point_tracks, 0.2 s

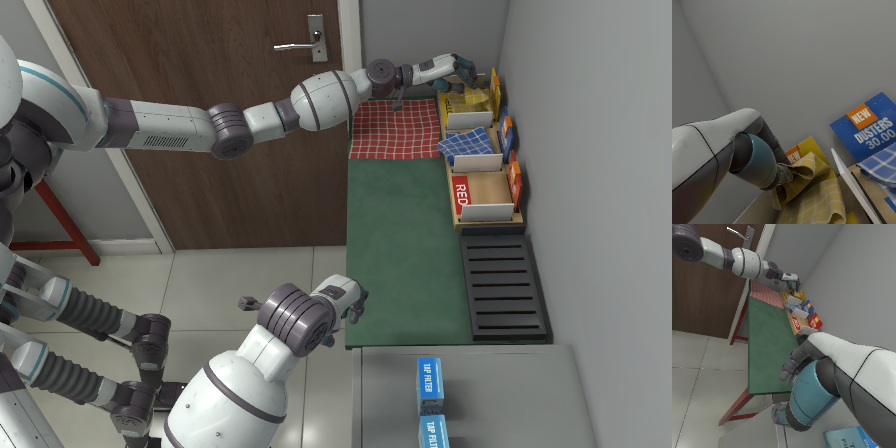R 3 189 1048, 8 63 78, 53 -69 50, 40, tips 21 28 153, 30 88 155, 6 88 154. L 372 -384 1575, 83 28 47, -55 55 63, 0, tips 19 -47 154, 25 -66 155, 6 -65 154. Base. Camera 1125, -8 -62 -78
0: (330.9, 290.2, 0.955)
1: (328.0, 337.5, 1.033)
2: (345.2, 312.3, 1.063)
3: (0.021, 0.028, 0.153)
4: (0.030, 0.088, 0.155)
5: (0.006, 0.088, 0.154)
10: (436.4, 67.2, 1.518)
11: (466.1, 87.6, 1.582)
12: (471.1, 82.5, 1.569)
13: (0.019, -0.047, 0.154)
14: (0.025, -0.066, 0.155)
15: (0.006, -0.065, 0.154)
base: (0.000, 0.000, 0.000)

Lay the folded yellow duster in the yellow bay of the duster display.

0: (331.0, 290.2, 0.955)
1: (328.0, 337.5, 1.033)
2: (345.2, 312.4, 1.063)
3: (0.021, 0.027, 0.153)
10: (432.6, 70.4, 1.527)
11: (462.8, 89.8, 1.589)
12: (467.6, 84.7, 1.577)
13: (0.024, -0.076, 0.143)
14: (0.028, -0.045, 0.148)
15: (0.007, -0.057, 0.150)
